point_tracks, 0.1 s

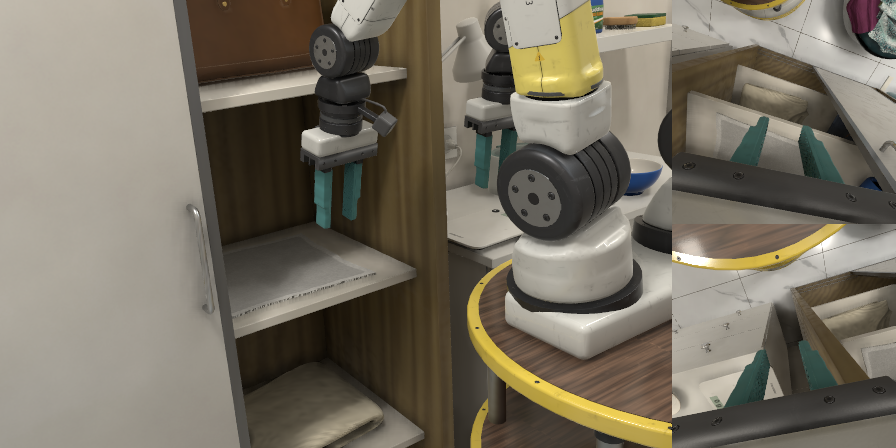R 278 -83 1220, 2 90 44, -87 23 -43, 40. L 1 -15 1085, -4 88 47, -79 26 -55, 40. Camera 1340, -8 -94 -32
0: (498.4, 110.5, 1.168)
1: (505.3, 173.0, 1.233)
2: (479.0, 179.6, 1.208)
10: (338.9, 142.1, 1.028)
11: (320.2, 218.4, 1.069)
12: (350.7, 208.7, 1.102)

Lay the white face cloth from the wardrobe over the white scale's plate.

0: (477.2, 126.1, 1.148)
1: (484.2, 188.3, 1.215)
2: (457.5, 195.5, 1.189)
10: (338.3, 159.2, 1.035)
11: (316.6, 232.8, 1.079)
12: (346.1, 222.6, 1.114)
